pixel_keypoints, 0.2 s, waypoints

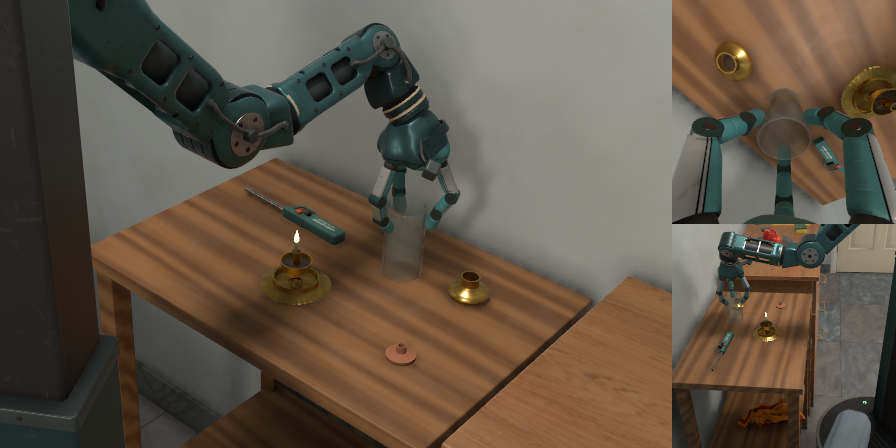R 100 -12 1419, -5 86 51, -94 -21 26, 53, tips 0 -34 152, 30 17 153, -30 18 152. Base. Camera 812, 5 -86 -52

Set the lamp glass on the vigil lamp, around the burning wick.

R576367498589487499550475497t500511496i486492495m514492495 B500500500
